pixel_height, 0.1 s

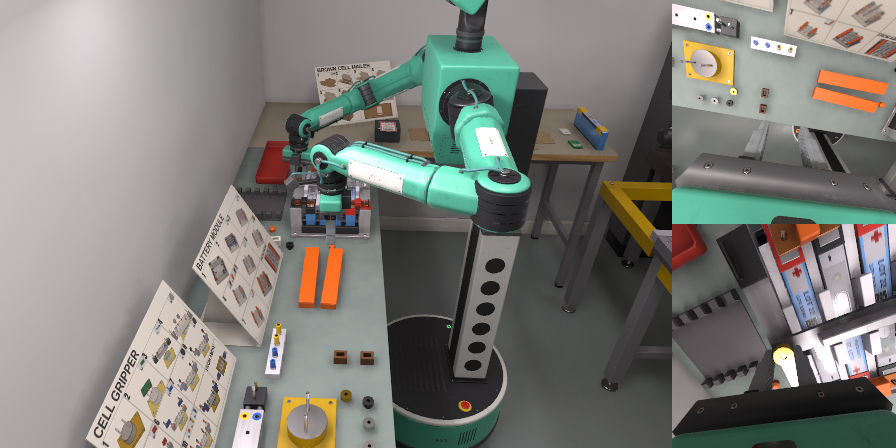R -124 919 1702, -1 100 0, 97 1 -24, 27. L -3 700 1026, 0 100 0, 2 0 100, 41. Base. Camera 1056, 1 55 84, 100 -1 0

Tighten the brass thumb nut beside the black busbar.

R299178137500500500515 L331241341500490500500 B500500500
